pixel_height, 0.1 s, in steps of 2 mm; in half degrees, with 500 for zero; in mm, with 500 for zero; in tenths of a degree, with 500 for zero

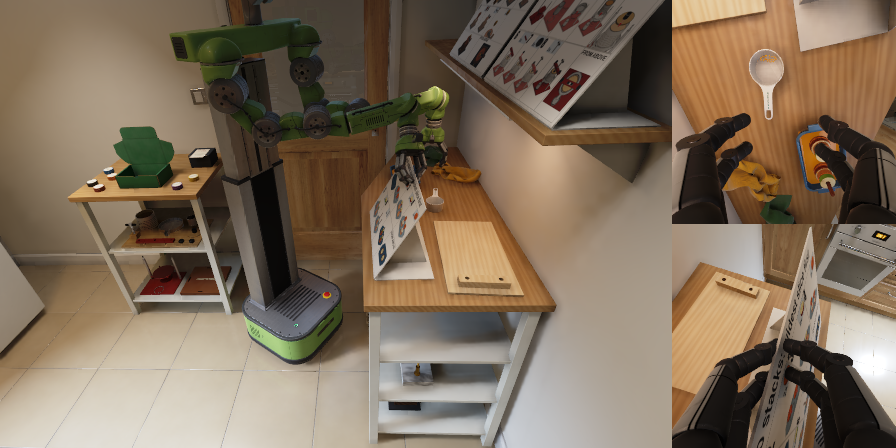R 224 552 1080, 1 79 -61, -96 -16 -22, 0, tips 18 -8 146, 18 7 145, -18 7 145, -18 -7 147. L 358 624 1386, 0 100 0, -96 0 27, 75, tips 19 46 147, 18 -45 147, -18 -45 147, -18 45 147. Base. Camera 1662, -3 55 83, 100 5 0

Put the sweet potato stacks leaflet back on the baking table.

R414182552503494499500t500515492i500479489m500479489r500521489 L429161519500500500501t500500500i500500500m500500500r500500500 B500500500
